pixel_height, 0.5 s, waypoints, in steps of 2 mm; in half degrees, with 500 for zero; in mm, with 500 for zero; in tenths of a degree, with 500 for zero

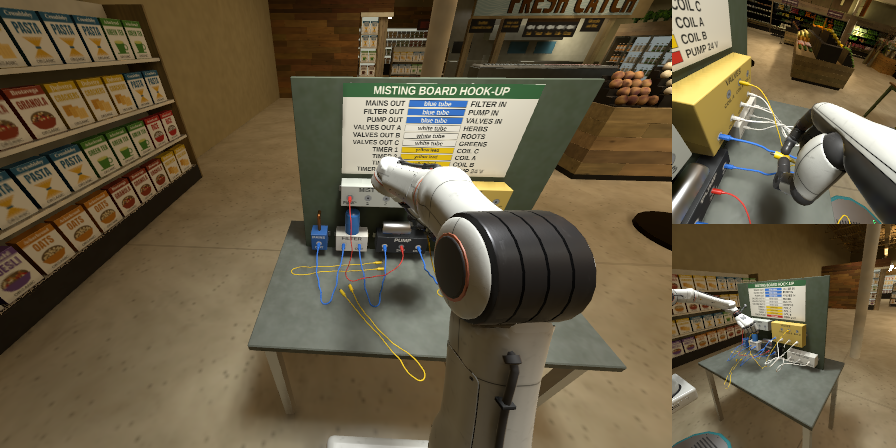R 301 495 641, 11 93 36, 97 -2 -25, 0, tips 23 52 154, 26 78 157, 10 64 89, -15 61 79, -32 60 72. Base. Camera 1584, 0 59 81, 100 0 0

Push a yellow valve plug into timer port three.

R408211548496478502500t505522488i505479486m500499500r500500500l501499500 B500500500
